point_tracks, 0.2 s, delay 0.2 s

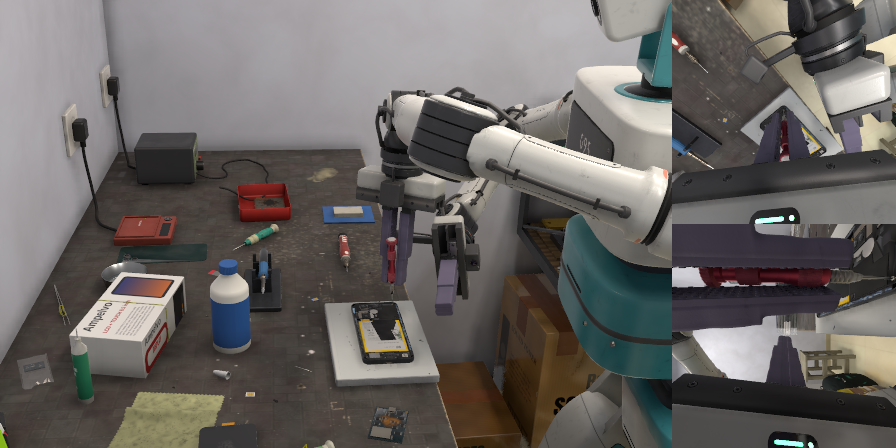R 156 117 1122, -19 44 -87, 15 89 42, 0. L 92 80 1236, -5 96 29, 89 18 -42, 11. Base. Camera 646, 1 -91 -41
0: (449.1, 263.5, 1.227)
1: (442.9, 298.5, 1.118)
2: (444.2, 310.4, 1.126)
10: (398.8, 200.7, 1.202)
11: (402.1, 275.9, 1.230)
12: (383.9, 271.9, 1.243)
base: (0.000, 0.000, 0.000)

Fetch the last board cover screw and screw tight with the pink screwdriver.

0: (449.1, 263.3, 1.227)
1: (442.7, 298.3, 1.118)
2: (444.1, 310.4, 1.127)
10: (404.5, 202.9, 1.197)
11: (397.9, 277.4, 1.228)
12: (390.2, 272.6, 1.244)
